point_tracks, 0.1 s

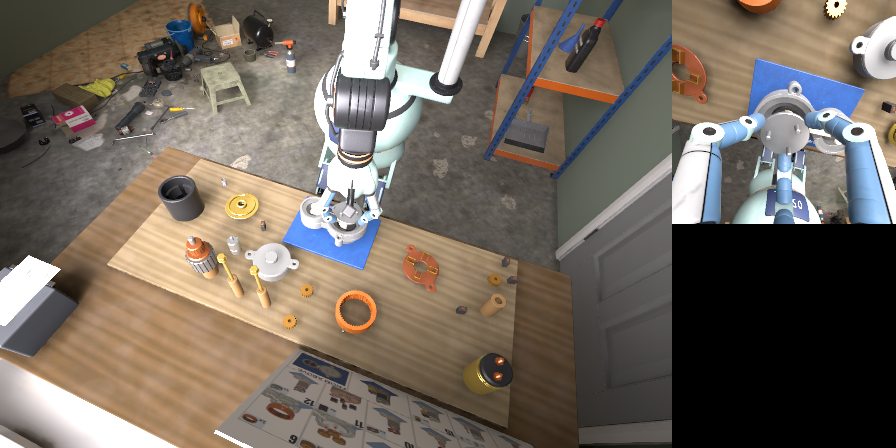R 26 -25 666, -4 58 81, -81 -49 32, 53, tips 0 -33 146, 30 17 146, -31 18 146. Base. Camera 1438, 4 -57 -82
0: (352.5, 168.4, 0.569)
1: (362.5, 219.3, 0.655)
2: (333.3, 202.2, 0.678)
3: (0.000, -0.033, 0.146)
4: (0.030, 0.017, 0.146)
5: (-0.031, 0.018, 0.146)
base: (0.000, 0.000, 0.000)

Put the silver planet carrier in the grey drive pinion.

0: (352.2, 170.4, 0.573)
1: (359.2, 218.9, 0.661)
2: (336.1, 205.4, 0.679)
3: (0.000, -0.026, 0.144)
4: (0.022, 0.013, 0.144)
5: (-0.022, 0.012, 0.143)
